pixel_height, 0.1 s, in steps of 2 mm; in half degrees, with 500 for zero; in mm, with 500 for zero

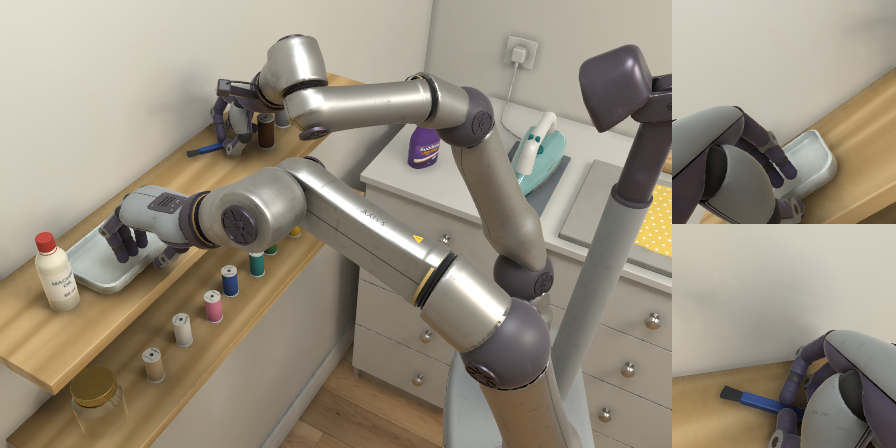R -165 654 938, -32 94 -10, -35 -2 94, 0, tips 17 40 114, 24 60 114, 5 32 79, -11 28 71. L -225 622 653, -32 93 17, 83 37 -43, 20, tips 16 -34 137, 24 -70 138, 5 -70 138, -13 -70 134. Camera 1892, 2 66 75, 100 -3 0

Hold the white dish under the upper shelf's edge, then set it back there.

R223147619t500500499i500501500m500500501r500500500 L149252633t500500500i500500500m500500500r500501500
